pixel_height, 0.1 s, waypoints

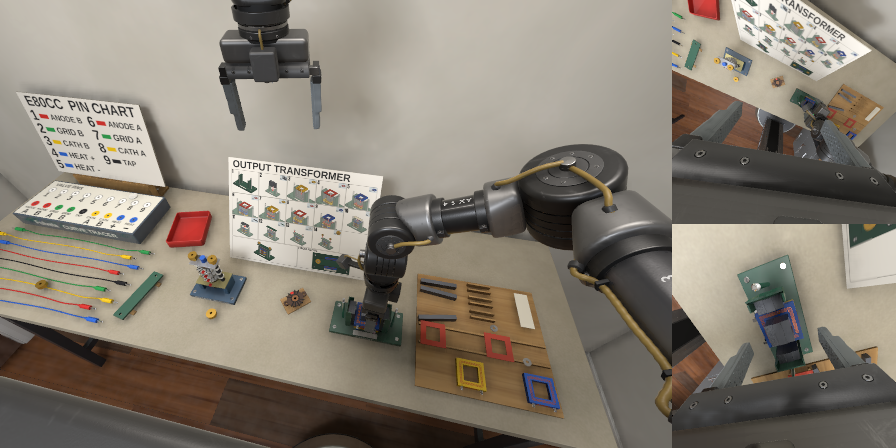R 91 650 317, 0 100 0, 29 0 96, 90. L -92 240 439, 0 100 0, 100 0 4, 110. Base. Camera 740, 0 74 67, 100 0 0

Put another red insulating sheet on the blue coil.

R390299124500531500512 L278119499500501500500 B501500500
